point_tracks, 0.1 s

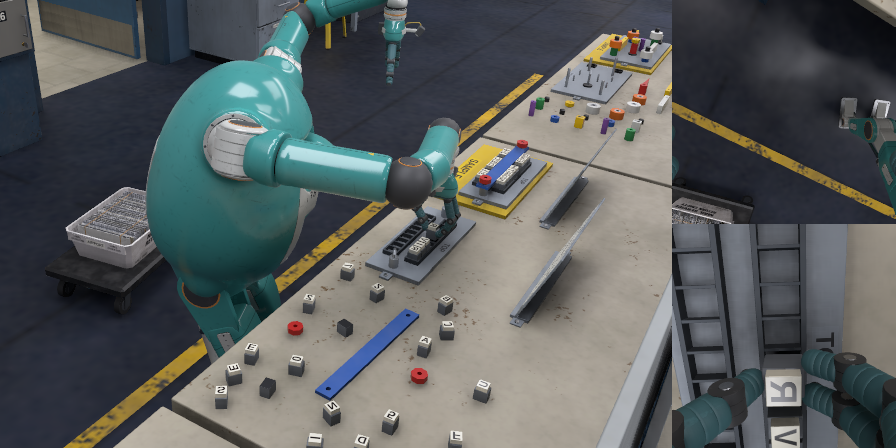R 227 7 1780, -3 86 51, 86 28 -43, 21, tips 0 -20 145, 12 19 146, -12 18 147. L 152 -425 2129, -4 86 51, -11 50 -86, 126, tips 0 75 145, 12 -74 147, -12 -74 147. Base. Camera 954, 4 -86 -51
0: (437.9, 180.2, 1.719)
1: (424.7, 223.6, 1.789)
2: (440.9, 228.7, 1.771)
3: (0.000, -0.020, 0.145)
4: (0.012, 0.019, 0.146)
5: (-0.012, 0.018, 0.147)
10: (393.1, 27.0, 2.069)
11: (388.4, 78.8, 2.066)
12: (391.0, 61.5, 2.192)
13: (0.000, 0.075, 0.145)
14: (0.012, -0.074, 0.147)
15: (-0.012, -0.074, 0.147)
base: (0.000, 0.000, 0.000)

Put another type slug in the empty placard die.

0: (438.3, 181.9, 1.721)
1: (427.3, 226.0, 1.788)
2: (437.7, 229.3, 1.777)
3: (0.000, -0.010, 0.142)
4: (0.012, 0.012, 0.144)
5: (-0.012, 0.011, 0.144)
10: (393.1, 27.1, 2.069)
11: (388.5, 78.8, 2.067)
12: (391.1, 61.6, 2.192)
